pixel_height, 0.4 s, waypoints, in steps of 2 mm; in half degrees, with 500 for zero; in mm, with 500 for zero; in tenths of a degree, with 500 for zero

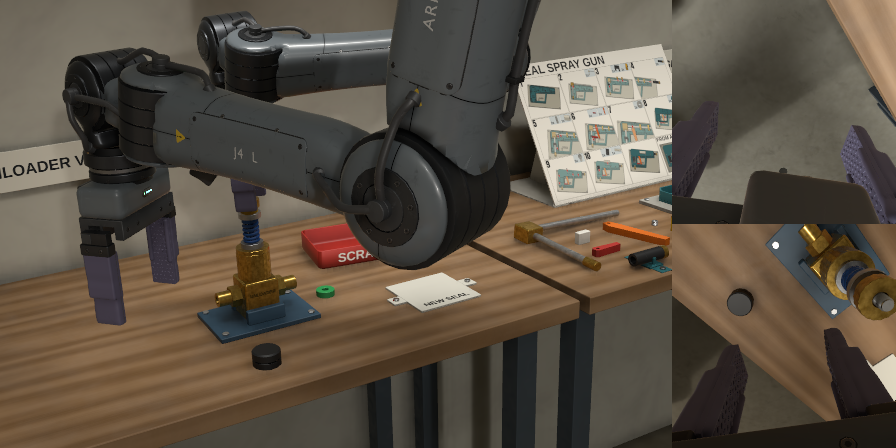R -135 351 1149, 4 100 0, 9 0 100, 58. L -220 350 829, 0 100 0, 34 0 94, 94. Base. Camera 1421, -2 33 94, 100 5 0

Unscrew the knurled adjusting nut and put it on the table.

R245173541499549499488 L138290536
